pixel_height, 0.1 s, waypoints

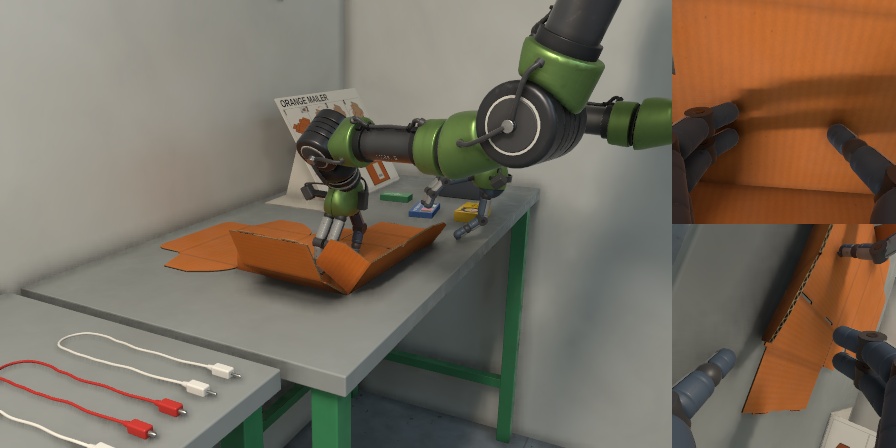R 214 327 1185, -72 69 -10, -69 -72 -9, 77, tips 0 -48 145, 12 46 147, -12 47 146. L 7 367 1043, -6 100 3, 53 1 85, 71, tips 0 44 146, 12 -44 147, -12 -44 146. Base. Camera 387, 0 28 96, 100 1 0

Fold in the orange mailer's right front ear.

R443216058500500500499t500501500i500500500m500500500 L341266007498500501505t500505501i500501500m500500501 B500500500
